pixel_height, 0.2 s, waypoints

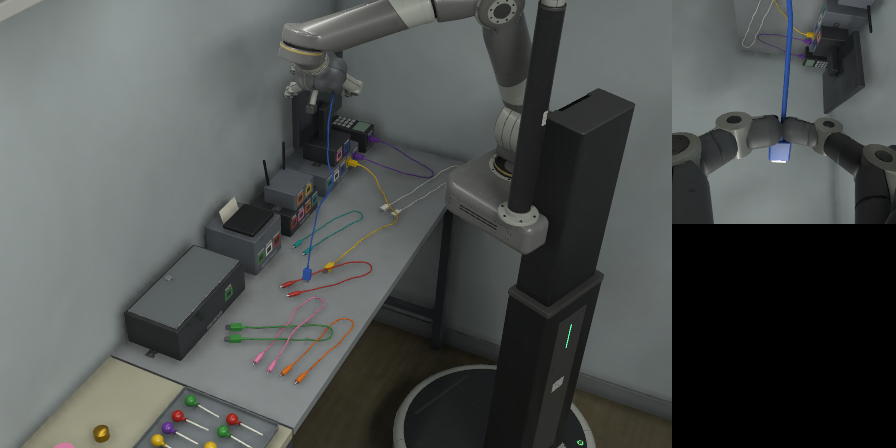R 7 964 1817, 24 72 66, -94 0 34, 0, tips 0 -13 158, 30 108 170, 0 8 161, -30 107 169. Base. Camera 1523, 1 60 80, 100 -1 0

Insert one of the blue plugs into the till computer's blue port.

R324087546494501502500t500502498i500499500m500494497r500499501 B500500500
